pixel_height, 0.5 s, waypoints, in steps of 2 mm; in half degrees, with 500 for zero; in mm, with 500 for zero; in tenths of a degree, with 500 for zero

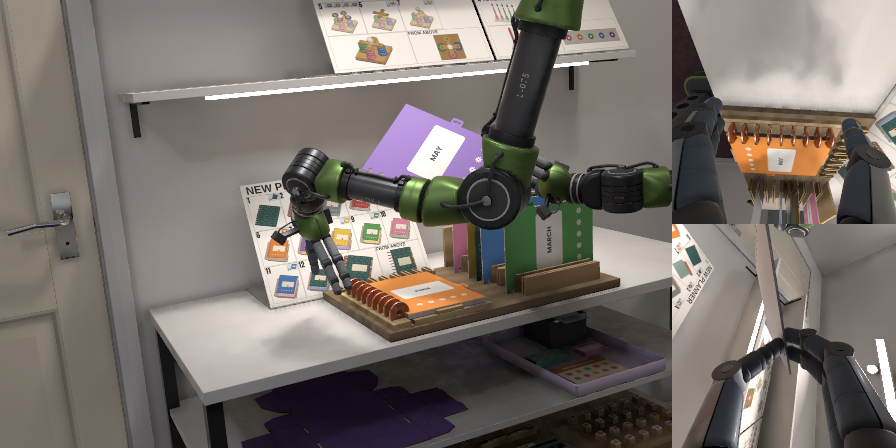R 308 203 1446, -88 -45 15, 13 -54 -83, 0, tips 0 -6 144, 12 6 146, -12 7 146. L -49 401 1409, 20 98 8, -37 0 93, 126, tips 0 75 145, 12 -74 147, -12 -74 146. Base. Camera 1295, -2 21 98, 100 8 0

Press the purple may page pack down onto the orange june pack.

R477210501458532512500t500525485i500479488m500476486 L327276447t500500500i500500500m500501500 B500500500
